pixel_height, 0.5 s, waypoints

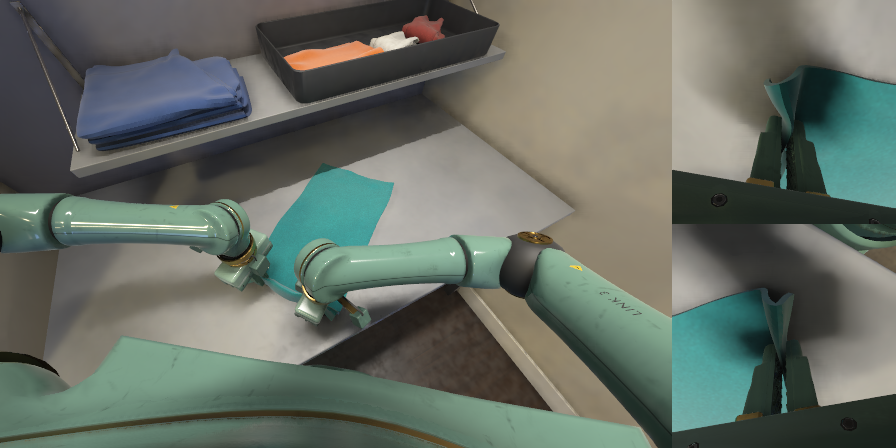R -41 537 153, -13 99 5, -42 0 -91, 6. L -174 537 209, 7 100 -3, 42 0 91, 7. Base. Head 9 56. Camera 564, 0 83 56, 100 0 0

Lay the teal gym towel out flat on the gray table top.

R323282056473500513499 L266259054472501513501 B500500500 E500500
